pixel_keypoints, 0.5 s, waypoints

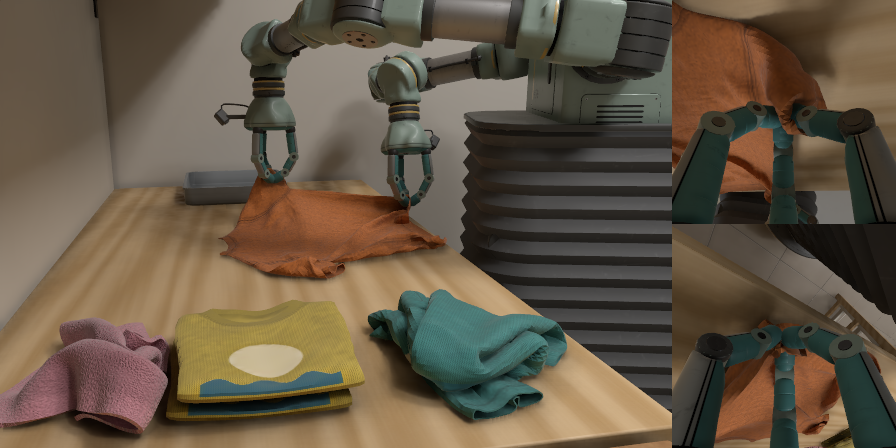R 138 -45 1194, 5 100 1, 26 -1 -97, 1, tips 0 -10 145, 6 2 143, -7 5 144. L -121 -87 1182, 2 99 16, -51 -13 85, 0, tips 0 9 143, 5 -5 141, -6 -4 142. Base. Camera 289, 0 -97 -24

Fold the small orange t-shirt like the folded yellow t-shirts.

R575362485572457500581457484t500522485i474486479m526484479 L438327471436425482443428472t500483489i480513483m521513483 B500500500
